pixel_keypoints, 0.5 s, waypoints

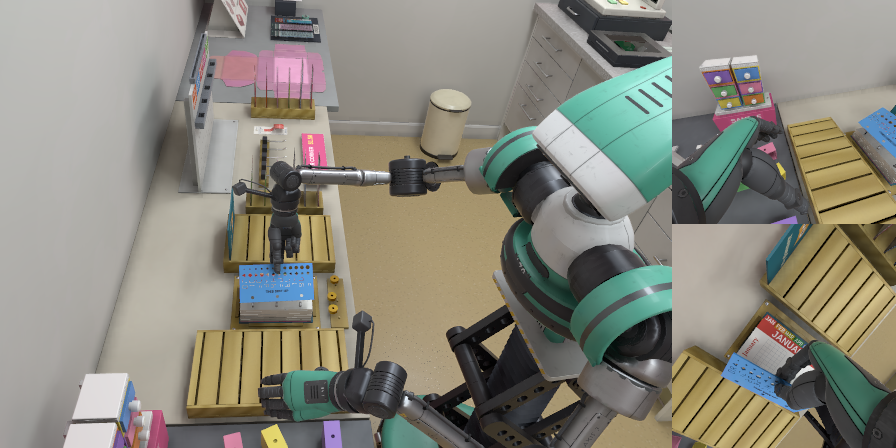R -137 103 1243, 0 99 -16, -11 16 98, 0, tips 15 40 124, 24 52 126, 7 53 125, -10 43 56, -22 41 51. L -65 279 940, -17 26 95, 98 -4 18, 96, tips 15 12 123, 21 -106 124, 4 -106 125, -13 -107 122, -28 -104 102. Base. Camera 1001, 9 -75 -65

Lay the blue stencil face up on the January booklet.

R444506530442579527442580532t503516494i498492496m499493497r500500500l501500500 L470737500 B500500500
